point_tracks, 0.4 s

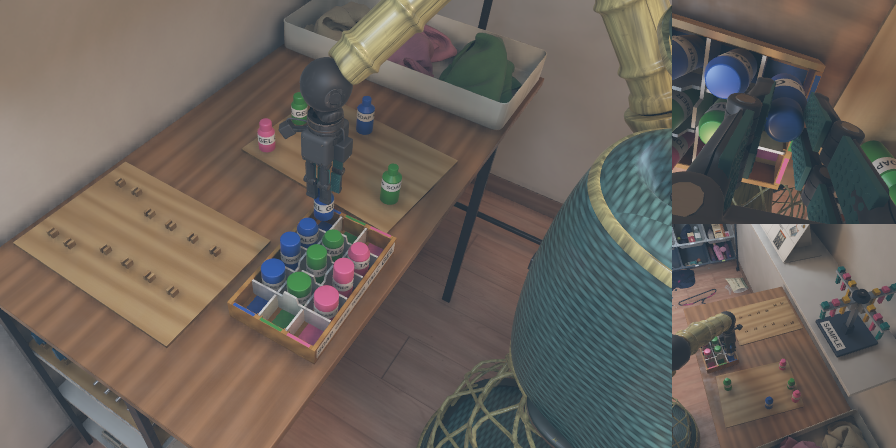R -23 -72 1131, -3 68 74, 52 -62 59, 26. Camera 1726, 3 -67 -74
0: (324.2, 136.8, 1.043)
1: (316.9, 192.6, 1.118)
2: (329.5, 178.8, 1.145)

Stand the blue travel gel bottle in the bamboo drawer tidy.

0: (323.7, 155.8, 1.075)
1: (317.2, 208.2, 1.152)
2: (328.5, 195.4, 1.176)
